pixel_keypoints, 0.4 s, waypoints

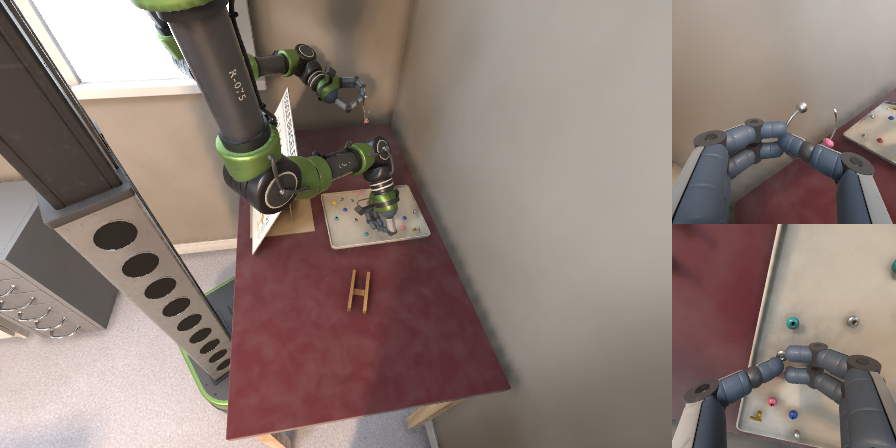R 126 15 912, -1 66 75, -53 -64 56, 0, tips 0 -9 129, 12 10 131, -12 7 130. L 90 -398 984, 97 26 -1, -25 95 -18, 0, tips 0 3 129, 12 -6 132, -12 -6 132. Base. Camera 732, 2 -64 -77

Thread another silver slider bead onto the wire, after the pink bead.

R548459491t500502499i500497498m500500500 L491297500t500496498i500504497m500505497 B500500500
